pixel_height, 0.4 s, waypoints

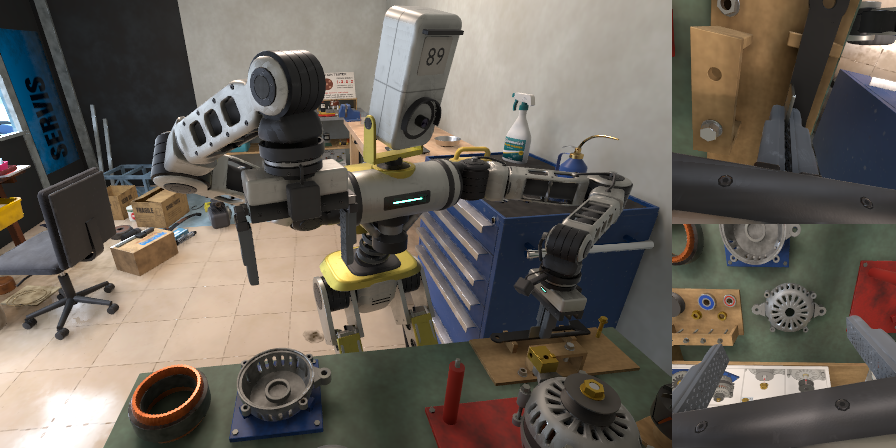R -50 235 392, 0 100 0, 94 0 34, 110. L 419 541 600, 0 100 0, -10 0 100, 2. Base. Camera 594, -1 42 91, 100 3 0

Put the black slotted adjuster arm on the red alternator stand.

R301262359 L544317102500500500498 B500500500
